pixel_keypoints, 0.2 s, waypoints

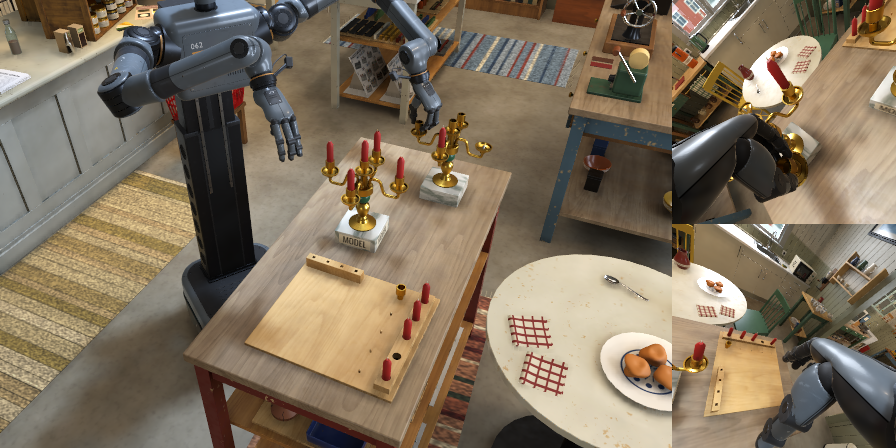R -128 -203 1486, 0 77 63, 50 55 -67, 96, tips 17 -13 122, 29 106 123, 6 107 125, -18 107 121. L 266 -319 1919, -17 65 74, -74 -58 34, 22, tips 17 -26 124, 25 -64 125, 6 -65 124, -13 -42 59. Base. Camera 1205, 0 -78 -63

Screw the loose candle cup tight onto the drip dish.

R445310500437360500458393500t500500500 L593303501578345499586352501r500500500
